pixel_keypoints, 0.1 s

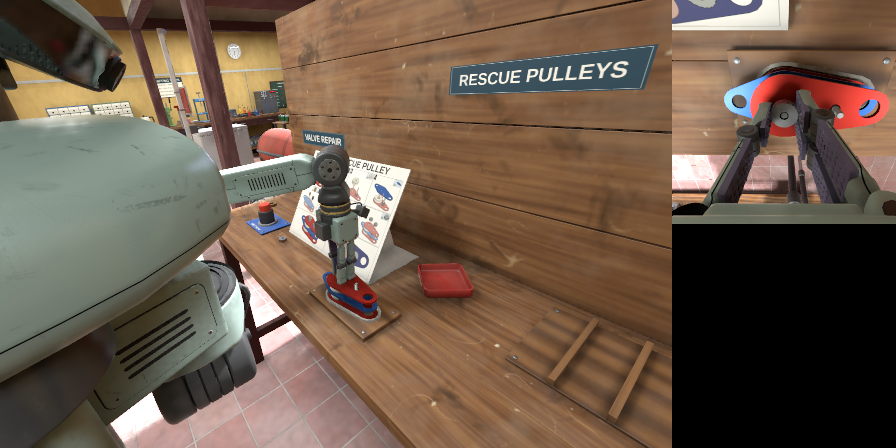R 12 107 685, 8 90 43, 59 30 -75, 23. Base. Camera 467, -8 -90 -42

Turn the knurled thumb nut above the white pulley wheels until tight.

R500498498503562496505574501 B500500500
